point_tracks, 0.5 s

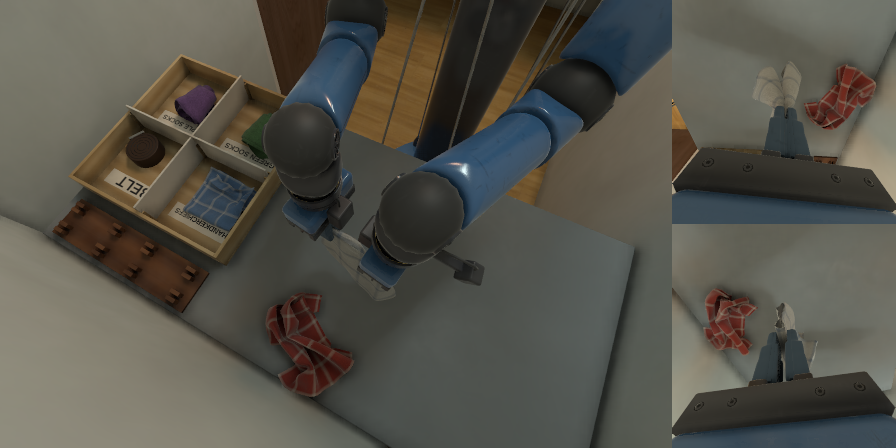R -11 6 545, 11 40 91, 59 -76 27, 11. L 73 62 519, -2 32 95, -59 76 -27, 3. Base. Camera 731, -4 -37 -93
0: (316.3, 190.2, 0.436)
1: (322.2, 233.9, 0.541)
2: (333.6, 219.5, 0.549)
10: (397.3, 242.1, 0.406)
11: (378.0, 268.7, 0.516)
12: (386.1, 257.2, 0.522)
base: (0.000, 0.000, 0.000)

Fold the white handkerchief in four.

0: (304.1, 202.1, 0.422)
1: (314.7, 243.1, 0.528)
2: (322.4, 230.1, 0.535)
10: (392.8, 245.4, 0.397)
11: (374.2, 273.8, 0.507)
12: (381.7, 259.1, 0.515)
